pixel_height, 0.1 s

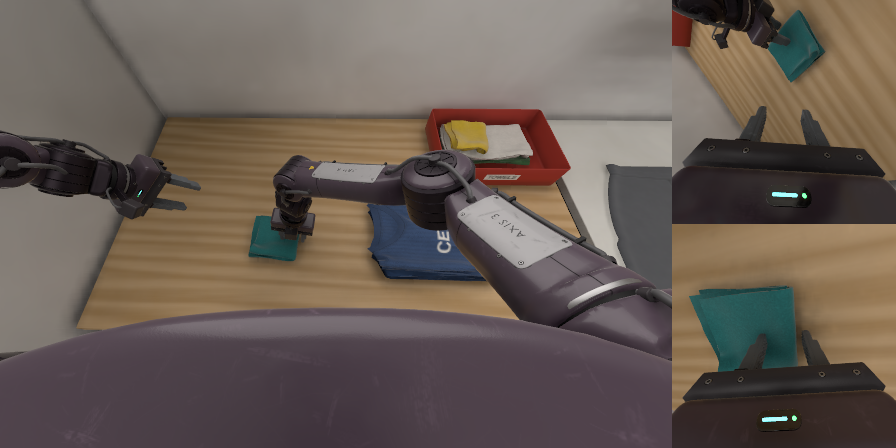R -127 717 335, -15 99 1, 98 15 -9, 50. L -334 498 334, 41 85 34, -65 53 -54, 50. Base. Head 0 62. Camera 747, 0 88 47, 100 0 0

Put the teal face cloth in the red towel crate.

R292237020500500500500 L186195249 B500500500
